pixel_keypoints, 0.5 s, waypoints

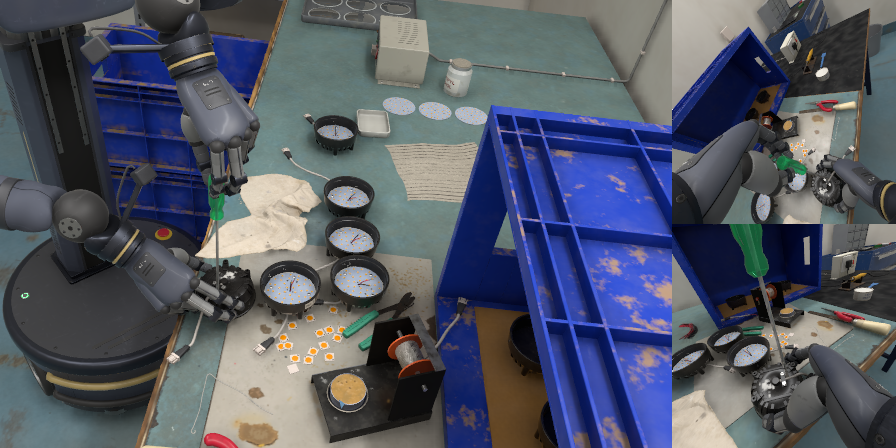R -181 96 938, 53 29 80, 56 59 -58, 81, tips 16 2 125, 24 98 126, 6 99 125, -9 40 62, -21 40 56. L -155 -53 783, -8 74 67, -65 -55 52, 11, tips 14 -34 124, 23 -59 125, 6 -61 125, -10 -43 56, -22 -41 51. Camera 743, 9 -74 -67

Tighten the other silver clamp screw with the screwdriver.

R322566500369566496395621505t499509500i500499500m500492500r500500500l500500499 L373312498374429495383441502t503474489i498512496m500515492r500501500l501501501
